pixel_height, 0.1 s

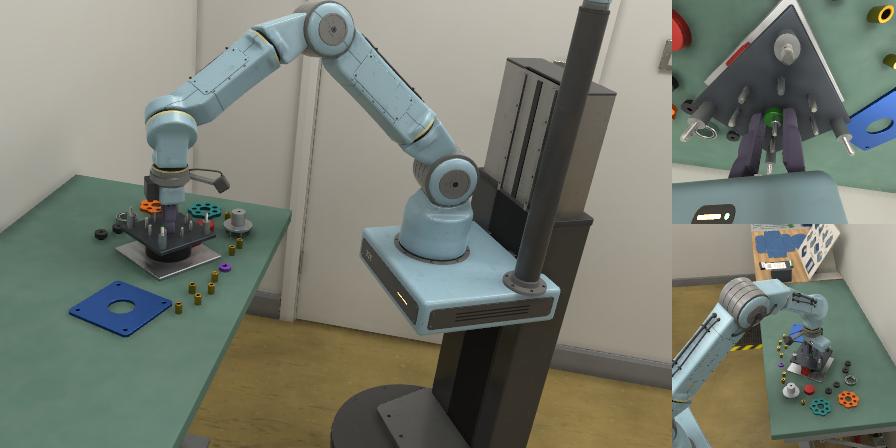R -237 626 1213, 0 100 1, 40 1 -92, 21. Base. Camera 692, 5 44 90, 99 -11 0

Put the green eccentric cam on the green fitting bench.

R168217082500500500495 B500500500
